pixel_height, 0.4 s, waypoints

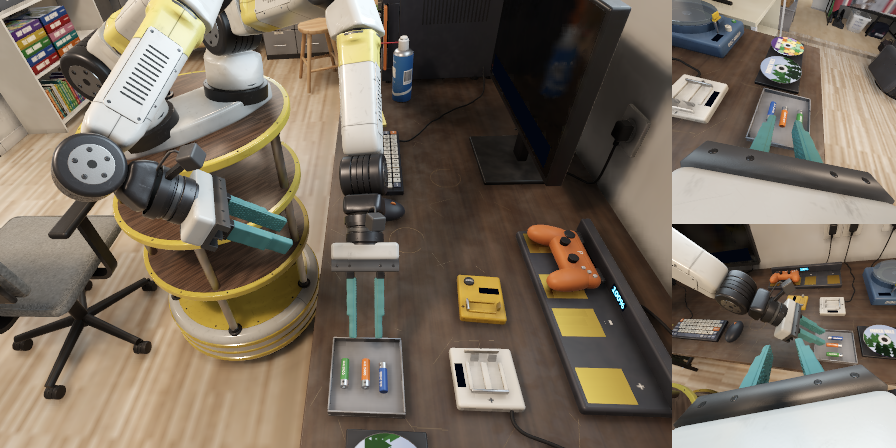R -119 424 435, 73 66 20, 26 0 -96, 40. L 7 585 361, -5 64 -76, -100 0 6, 30. Camera 648, -5 68 73, 100 7 0

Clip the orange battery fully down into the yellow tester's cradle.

R278232225500501500500 L366346044500500500493
